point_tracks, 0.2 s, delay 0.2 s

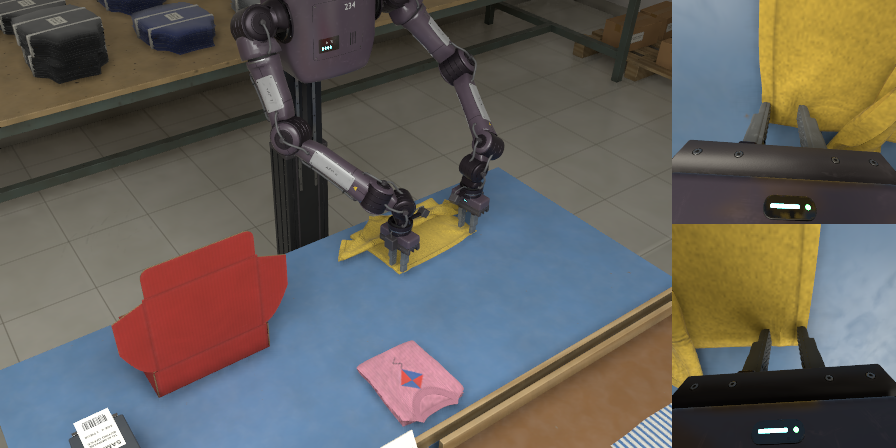R 178 114 2082, 1 81 59, 67 43 -60, 31. L 399 6 2224, 1 80 59, -67 -44 60, 32. Base. Camera 1350, -1 -80 -60
0: (399.0, 229.3, 2.012)
1: (390.8, 258.9, 2.098)
2: (403.8, 267.2, 2.067)
10: (469.7, 192.3, 2.153)
11: (459.3, 221.2, 2.240)
12: (472.5, 228.7, 2.209)
base: (0.000, 0.000, 0.000)

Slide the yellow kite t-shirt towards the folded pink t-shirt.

0: (399.0, 230.2, 2.013)
1: (391.3, 259.9, 2.098)
2: (402.7, 267.4, 2.071)
10: (469.7, 192.7, 2.155)
11: (460.1, 222.1, 2.240)
12: (471.6, 228.6, 2.213)
